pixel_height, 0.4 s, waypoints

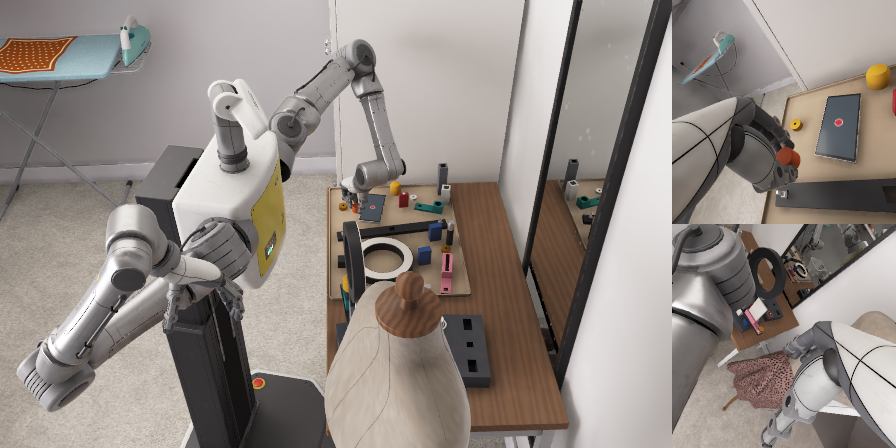R -280 944 846, -8 97 -21, 88 17 45, 104, tips 9 -10 133, 25 112 135, 7 113 135, -11 113 131. L 15 1415 1716, 0 100 1, 52 1 -86, 20, tips 15 -32 134, 26 -68 136, 7 -68 135, -11 -47 60. Base. Camera 1515, -2 65 76, 100 4 0

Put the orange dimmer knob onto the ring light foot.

R200315571500500500500t500500500i500500500m500500500r500500500 L366221109500463500485t501481494i498511497m499508497r500500500 B500500500
